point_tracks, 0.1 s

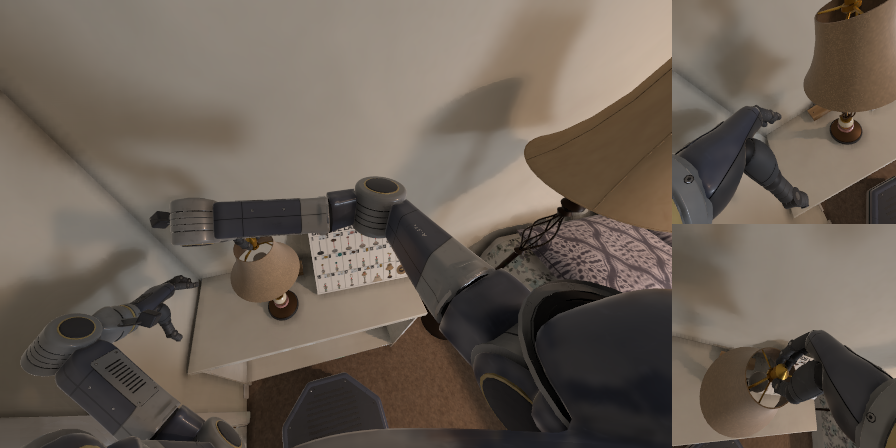R -217 41 576, 0 64 77, 10 -77 63, 19, tips 15 29 124, 24 64 125, 6 63 125, -10 42 56, -22 42 51. L -389 222 585, 21 60 77, 14 76 -63, 96, tips 15 22 117, 21 -115 120, 4 -117 119, -12 -117 115, -28 -113 96. Base. Camera 936, 0 -64 -77
0: (234.3, 206.7, 0.483)
1: (247.9, 245.3, 0.564)
2: (253.1, 232.9, 0.588)
3: (0.015, 0.029, 0.124)
4: (0.024, 0.064, 0.125)
5: (0.006, 0.063, 0.125)
6: (-0.010, 0.042, 0.056)
7: (-0.022, 0.042, 0.051)
10: (146.8, 291.4, 0.492)
11: (179.6, 331.8, 0.549)
12: (192.0, 287.1, 0.622)
13: (0.015, 0.022, 0.117)
14: (0.021, -0.115, 0.120)
15: (0.004, -0.117, 0.119)
16: (-0.012, -0.117, 0.115)
17: (-0.028, -0.113, 0.096)
base: (0.000, 0.000, 0.000)

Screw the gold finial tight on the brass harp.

0: (233.6, 206.6, 0.482)
1: (248.4, 242.9, 0.567)
2: (251.6, 235.3, 0.582)
3: (0.017, 0.040, 0.121)
4: (0.023, 0.059, 0.123)
5: (0.006, 0.058, 0.123)
6: (-0.010, 0.042, 0.057)
7: (-0.021, 0.042, 0.051)
10: (146.7, 291.4, 0.492)
11: (179.5, 331.8, 0.549)
12: (191.9, 287.1, 0.622)
14: (0.021, -0.118, 0.117)
16: (-0.012, -0.116, 0.115)
17: (-0.028, -0.113, 0.095)
